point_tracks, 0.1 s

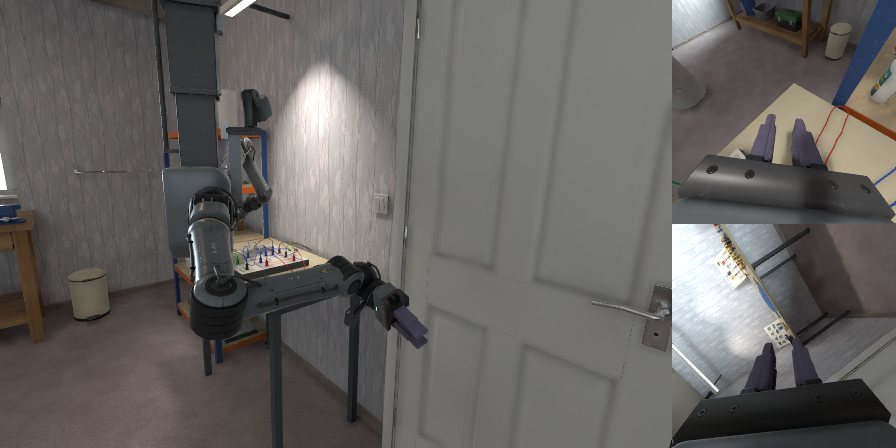R 171 231 695, 53 45 -72, 13 79 60, 25. L -611 -5 1842, -81 56 15, 23 7 97, 25. Base. Camera 1355, 2 -98 -20
0: (381.3, 299.1, 0.781)
1: (417.9, 328.2, 0.681)
2: (417.7, 341.2, 0.709)
10: (240.2, 209.6, 1.824)
11: (225.6, 222.3, 1.864)
12: (221.0, 221.7, 1.820)
base: (0.000, 0.000, 0.000)

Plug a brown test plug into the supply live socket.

0: (381.3, 299.2, 0.781)
1: (417.9, 328.3, 0.681)
2: (417.6, 341.3, 0.709)
10: (240.7, 210.2, 1.824)
11: (226.8, 223.6, 1.866)
12: (222.4, 223.5, 1.822)
